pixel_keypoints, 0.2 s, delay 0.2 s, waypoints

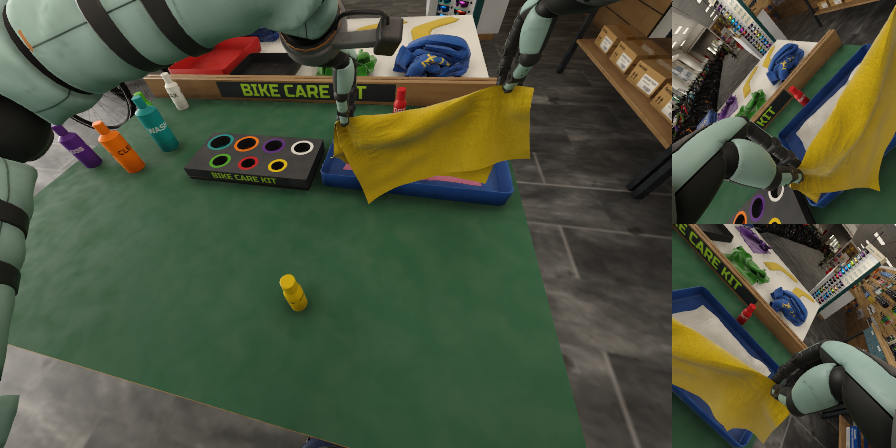R 208 -164 307, 8 61 79, 22 -78 58, 0, tips 15 42 101, 20 54 105, 3 51 104. L 12 -157 372, 8 61 79, -22 79 -58, 0, tips 14 -33 106, 20 -41 105, 6 -41 107. Base. Camera 358, -9 -61 -79

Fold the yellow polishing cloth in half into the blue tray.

R743105485t501518489i498483493m500491496 L501176487t501477490i496514493m498509495 B500500500
